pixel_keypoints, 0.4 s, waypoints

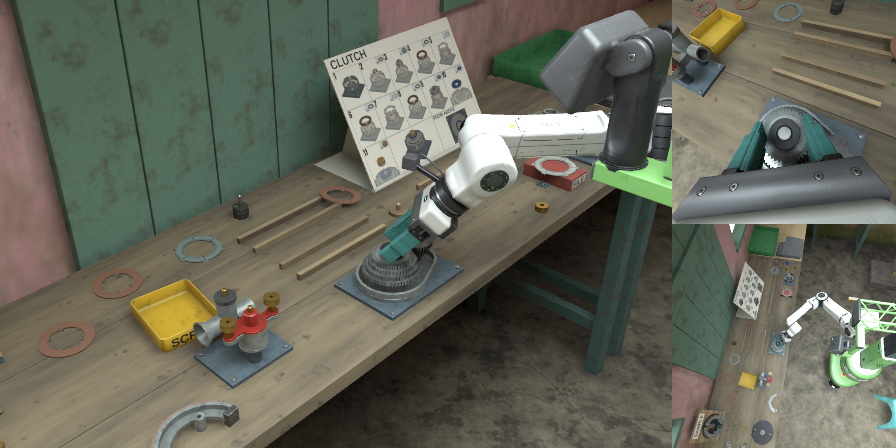R 97 35 1297, -65 57 50, 18 -52 83, 52. Base. Camera 1625, -2 -85 -53

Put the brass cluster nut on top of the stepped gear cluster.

R614439492561516495568483495 B500500500
